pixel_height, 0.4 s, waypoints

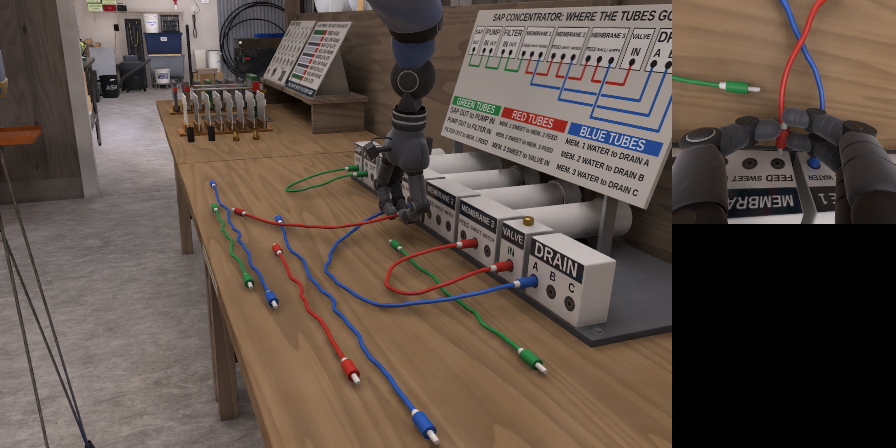R 121 351 1070, -4 99 13, -38 -13 91, 2, tips 0 -15 157, 15 7 160, -15 13 159. Base. Camera 391, 0 32 95, 100 0 0

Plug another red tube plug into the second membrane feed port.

R400219035501497499498t500514492i500487491m500488493 B500500500
